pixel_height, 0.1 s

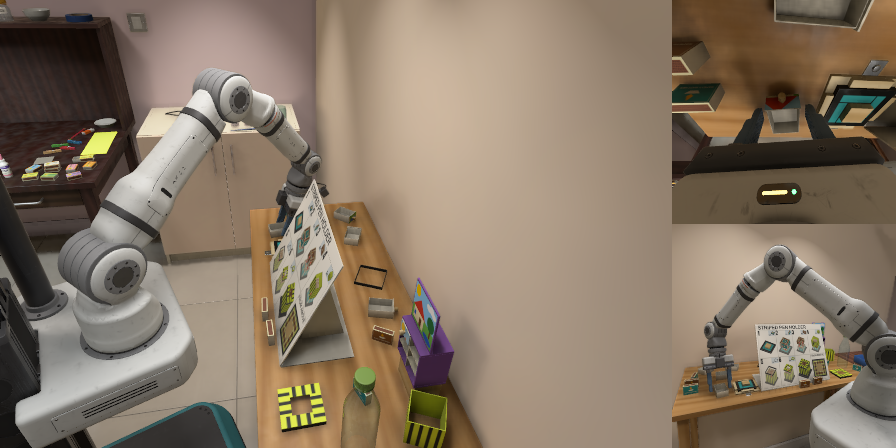R -145 711 1065, -33 94 -10, 32 1 -95, 59. Base. Camera 734, 2 55 84, 100 -3 0

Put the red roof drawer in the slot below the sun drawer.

R282225024500500500481 B500500500
